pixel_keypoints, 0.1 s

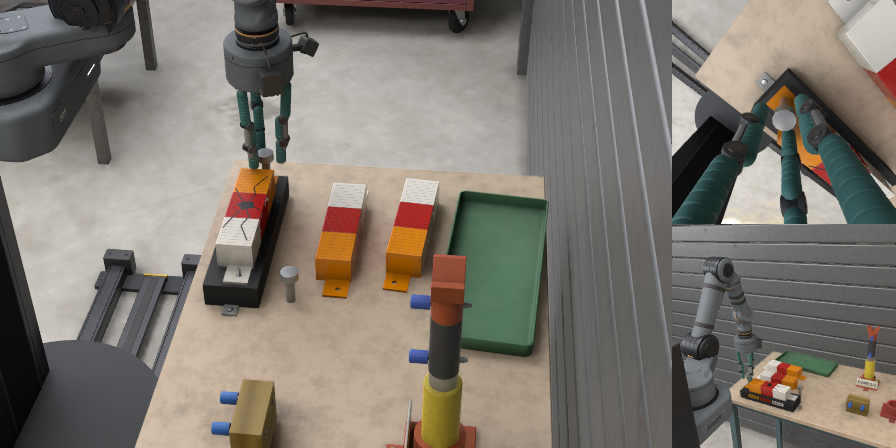R -110 -111 1741, 1 78 63, 98 11 -16, 34. Base. Camera 1084, -2 -79 -62

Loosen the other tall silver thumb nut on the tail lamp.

R424294500417384504441401495 B500500500
